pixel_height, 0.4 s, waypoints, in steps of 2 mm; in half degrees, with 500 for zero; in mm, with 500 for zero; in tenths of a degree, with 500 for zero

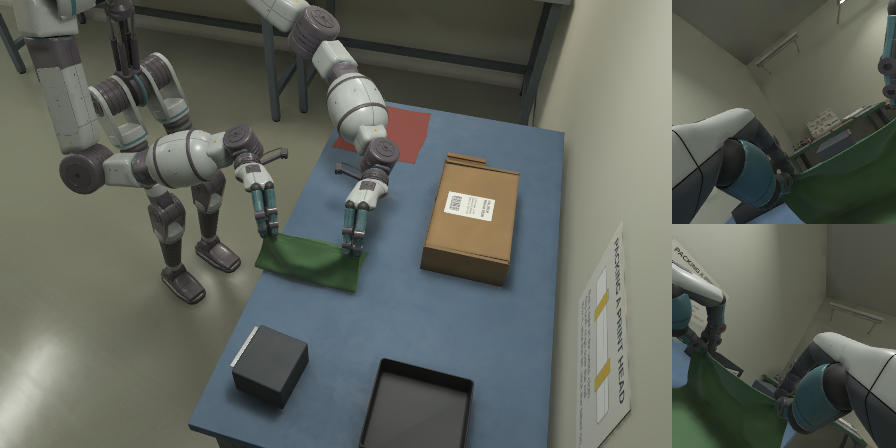R -159 982 891, 18 66 -73, 15 -75 -64, 0, tips 23 58 149, 30 75 156, 5 70 155. L 33 986 835, -16 67 -73, 13 74 66, 0, tips 23 -59 149, 30 -74 156, 6 -69 155. Base. Camera 1939, 0 74 68, 100 0 0

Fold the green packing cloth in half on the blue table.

R275225466504500501500t502508497i500493498m500499500 L355244464504501499500t502493497i499507498m500501500 B500500500
